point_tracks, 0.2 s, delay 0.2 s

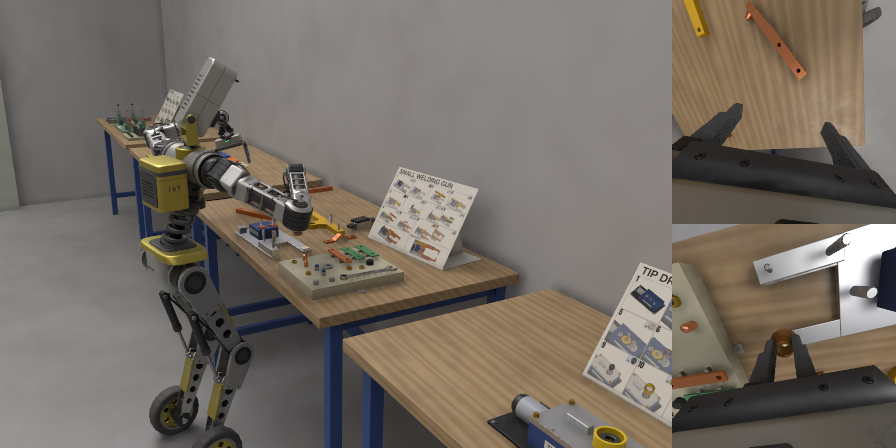R -140 19 2325, 0 95 30, -49 -26 83, 23. L -440 -265 2840, 25 93 27, -97 24 8, 110. Base. Camera 1664, 0 -95 -30
0: (295.2, 195.9, 2.288)
1: (298.6, 229.8, 2.307)
2: (293.3, 226.6, 2.342)
10: (226.5, 136.2, 2.807)
11: (220.5, 166.2, 2.845)
12: (248.8, 158.8, 2.835)
base: (0.000, 0.000, 0.000)

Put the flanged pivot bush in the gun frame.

0: (277.9, 190.3, 2.359)
1: (279.9, 222.4, 2.388)
2: (277.5, 220.9, 2.404)
10: (226.4, 136.2, 2.807)
11: (220.5, 166.3, 2.845)
12: (248.8, 158.9, 2.835)
